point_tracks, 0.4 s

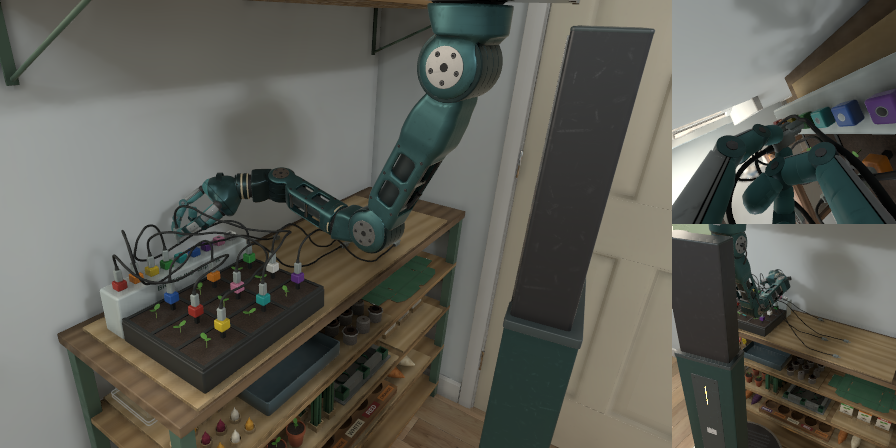R -340 12 1040, -73 66 -19, 68 72 -9, 15, tips 0 -10 154, -18 -11 99, -14 8 151. Base. Camera 1476, 3 -91 -41
0: (222.7, 193.3, 1.063)
1: (175.5, 222.9, 1.041)
2: (185.9, 234.4, 1.038)
3: (0.000, -0.010, 0.154)
4: (-0.018, -0.011, 0.099)
5: (-0.014, 0.008, 0.151)
base: (0.000, 0.000, 0.000)

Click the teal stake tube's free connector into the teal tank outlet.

0: (222.8, 195.6, 1.066)
1: (176.2, 225.7, 1.043)
2: (185.6, 236.1, 1.040)
3: (0.000, 0.010, 0.142)
4: (-0.019, -0.010, 0.099)
5: (0.010, -0.006, 0.133)
